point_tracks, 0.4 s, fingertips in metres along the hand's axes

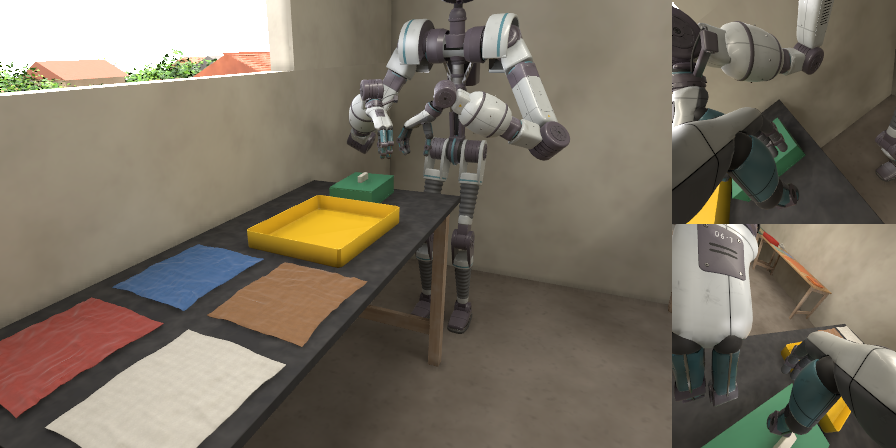R 185 -282 1802, 2 93 35, 15 35 -93, 69, tips 21 12 154, 30 103 155, 6 101 155. L 319 -293 1844, 2 94 35, 82 18 -54, 60, tips 21 -18 154, 30 -98 155, 6 -98 155. Base. Camera 565, -3 -94 -35
0: (382.9, 119.1, 1.760)
1: (379.8, 148.1, 1.844)
2: (385.4, 152.8, 1.761)
3 thumb: (0.021, 0.012, 0.154)
4 index: (0.030, 0.103, 0.155)
5 middle: (0.006, 0.101, 0.155)
10: (416.5, 118.7, 1.803)
11: (424.7, 150.3, 1.822)
12: (406.3, 148.5, 1.866)
13 thumb: (0.021, -0.018, 0.154)
14 index: (0.030, -0.098, 0.155)
15 middle: (0.006, -0.098, 0.155)
base: (0.000, 0.000, 0.000)

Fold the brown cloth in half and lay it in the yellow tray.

0: (397.4, 120.6, 1.738)
1: (391.5, 150.4, 1.816)
2: (402.2, 154.4, 1.745)
3 thumb: (0.021, 0.016, 0.154)
4 index: (0.030, 0.100, 0.155)
5 middle: (0.006, 0.099, 0.155)
10: (430.1, 118.2, 1.807)
11: (438.1, 149.8, 1.825)
12: (419.7, 147.8, 1.872)
14 index: (0.029, -0.098, 0.155)
